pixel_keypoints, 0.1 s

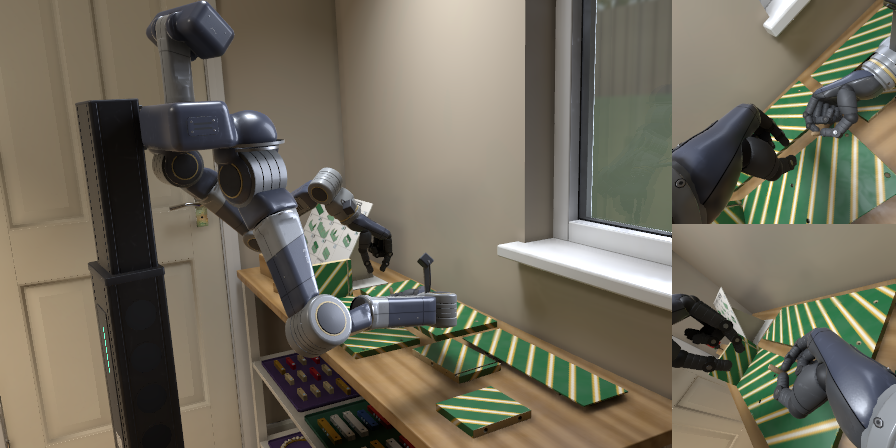R 134 178 1430, -74 12 67, 66 -6 75, 0, tips 17 36 106, 19 54 108, 7 45 65, -10 42 57, -22 41 52. L 99 105 1450, 5 98 19, -97 10 -24, 6, tips 15 -31 125, 15 -62 125, 7 -44 74, -10 -40 66, -21 -39 60. Base. Camera 1330, -6 -98 -20

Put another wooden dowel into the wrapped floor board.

R601610500553606492559602496t501503498i501496497m500500500r500500500l501499501 L548495479545569479555567479t500500500i500500500m500500499r500500500l500500500 B500500500
